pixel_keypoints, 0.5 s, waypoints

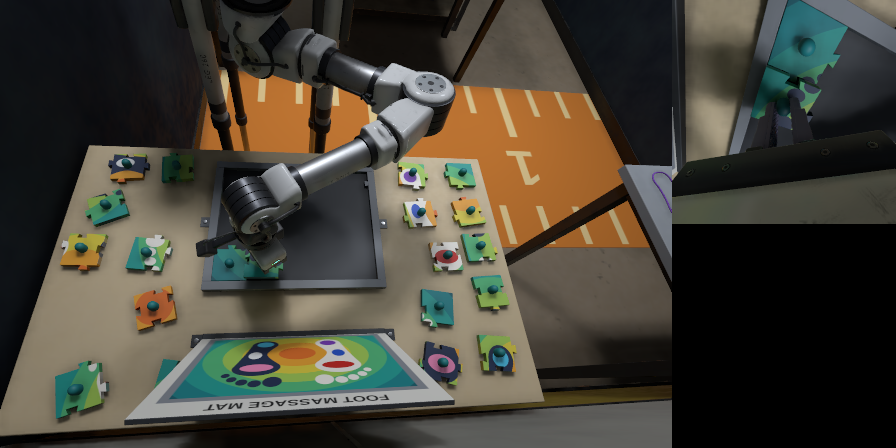R -150 68 679, -13 43 90, -61 -75 27, 17. Base. Camera 711, 12 -43 -89

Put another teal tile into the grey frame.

R423515512430556514425544507 B500500500
